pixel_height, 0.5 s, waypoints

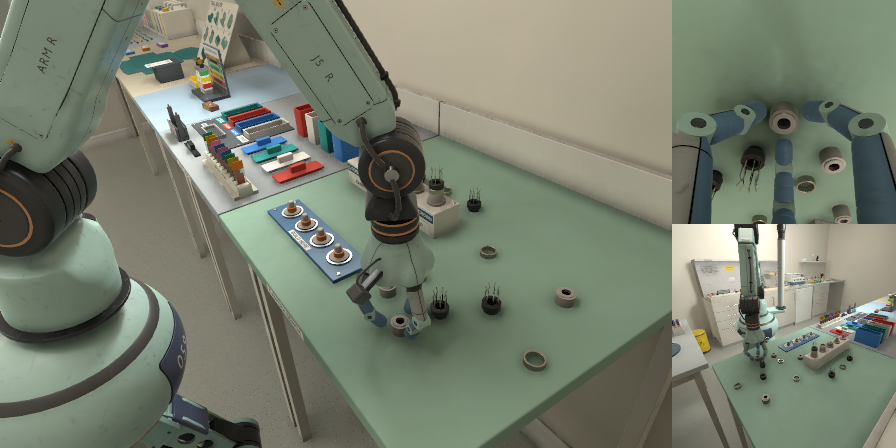R 38 473 472, 0 100 0, -41 0 91, 38, tips 0 -27 147, 23 13 147, -23 13 146. Base. Camera 497, -6 54 84, 99 11 0

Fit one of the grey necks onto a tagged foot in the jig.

R399320017500500500491t500505500i495497500m504498500
